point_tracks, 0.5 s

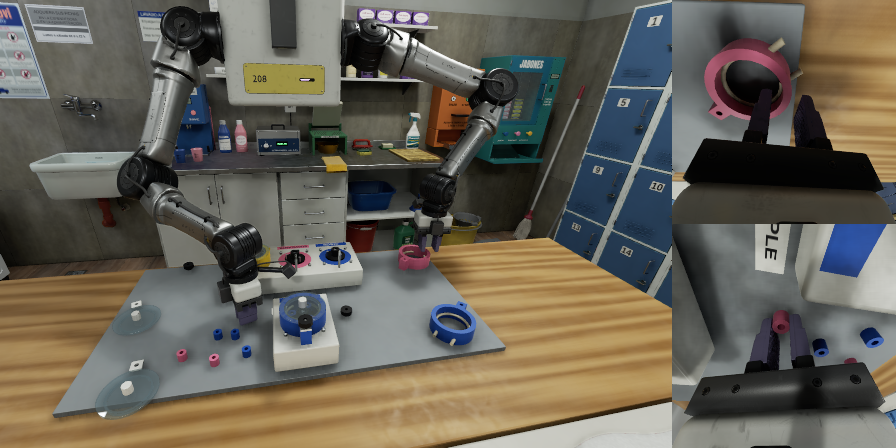R -198 199 689, -2 91 42, 51 37 -78, 16. L 273 63 918, -2 91 42, 100 1 3, 29. Base. Camera 504, 2 -91 -42
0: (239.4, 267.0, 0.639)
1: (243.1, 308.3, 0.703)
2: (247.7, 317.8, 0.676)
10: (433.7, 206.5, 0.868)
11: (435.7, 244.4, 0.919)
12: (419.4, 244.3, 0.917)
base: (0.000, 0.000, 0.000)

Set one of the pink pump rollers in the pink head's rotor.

0: (245.3, 219.7, 0.634)
1: (249.6, 267.5, 0.692)
2: (252.2, 271.9, 0.676)
